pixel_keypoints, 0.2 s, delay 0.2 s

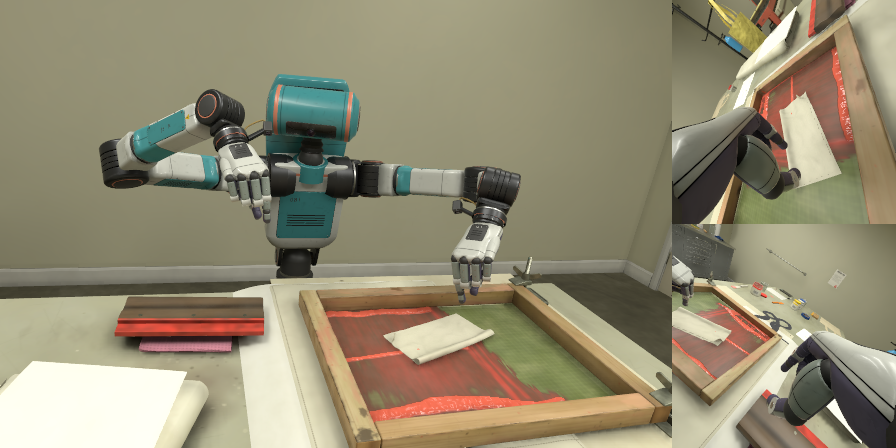R -137 -18 914, 15 96 23, 42 15 -89, 20, tips 15 20 122, 15 74 123, 6 36 87, -9 31 78, -18 33 70. L 256 133 965, 6 98 21, 66 -20 73, 15, tips 15 -23 122, 15 -71 123, 6 -37 87, -9 -31 78, -18 -32 70. Camera 504, 10 -94 -34

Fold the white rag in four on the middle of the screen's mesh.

R413387499422482501429487496t500500500i500500500m500500500r500500500l500500501 L632513497638601495625608496t500502500i500498500m500500500r500500500l500500500
